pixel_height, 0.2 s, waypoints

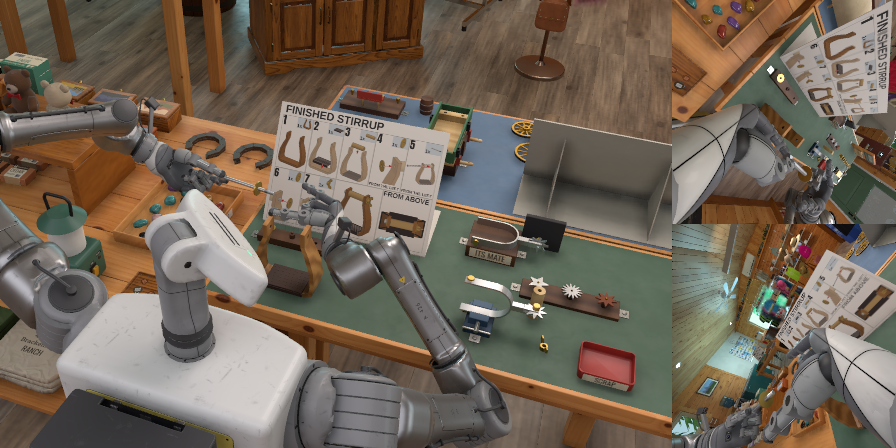R -62 893 1178, -86 -10 50, 48 17 86, 73, tips 9 -10 133, 16 112 134, 7 47 80, -11 44 71. L -214 895 1249, 94 0 -34, -12 -94 -32, 0, tips 17 -40 133, 18 -62 135, 7 -48 68, -11 -47 60. Base. Camera 1183, 2 63 78, 100 -3 0

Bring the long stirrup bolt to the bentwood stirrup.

R295198290500500499496t501505500i500497500m500500500r500500500 L219176286499500497500t502462479i510546469m500501500r500500500 B500500500
